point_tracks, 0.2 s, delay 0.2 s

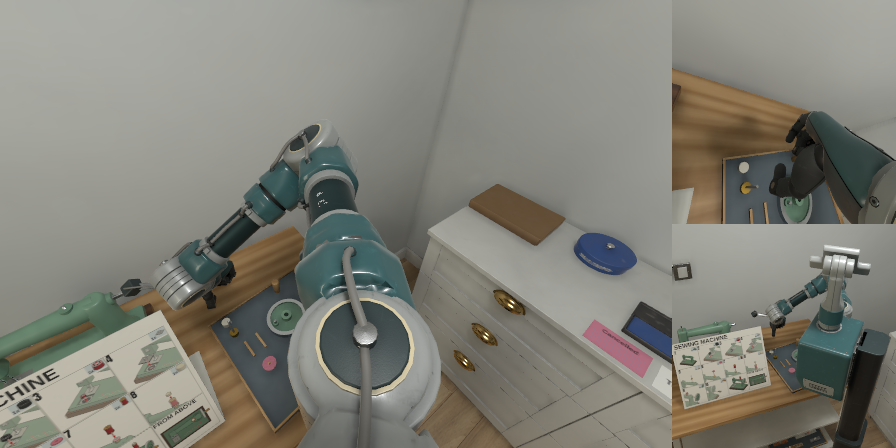R -293 166 696, 1 70 71, -12 -70 70, 22, tips 17 21 106, 17 72 108, 7 43 74, -10 40 66, -22 39 60. Base. Head -80 43. Camera 752, 0 -73 -68
0: (199.1, 260.4, 0.611)
1: (214.7, 297.7, 0.682)
2: (217.7, 283.0, 0.711)
3: (0.017, 0.021, 0.106)
4: (0.017, 0.072, 0.108)
5: (0.007, 0.043, 0.074)
6: (-0.010, 0.040, 0.066)
7: (-0.022, 0.039, 0.060)
base: (0.000, 0.000, 0.000)
head: (-1.398, 0.745)

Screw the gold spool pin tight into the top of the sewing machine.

0: (202.1, 265.0, 0.610)
1: (219.5, 301.6, 0.681)
2: (217.1, 287.8, 0.708)
3: (0.016, 0.021, 0.107)
4: (0.016, 0.072, 0.108)
6: (-0.010, 0.041, 0.066)
7: (-0.021, 0.039, 0.060)
